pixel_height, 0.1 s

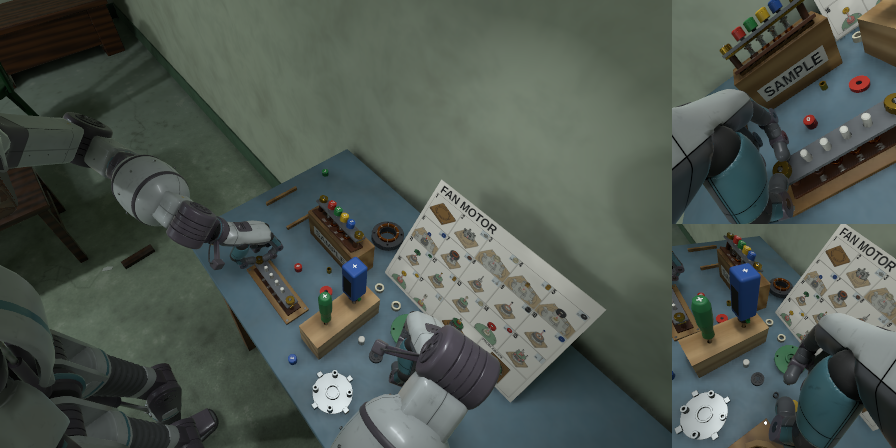R 101 798 298, -29 95 -10, 31 20 93, 8, tips 24 38 133, 26 78 136, 9 54 92. L -218 949 628, 0 100 1, -80 1 -60, 4, tips 19 -40 133, 33 -73 135, 9 -56 87. Base. Camera 999, -1 79 62, 100 2 0

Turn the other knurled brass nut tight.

R397360201t500499500i500500500m500500499 L259259049500500500496t498492498i502507498m500500500 B500500500
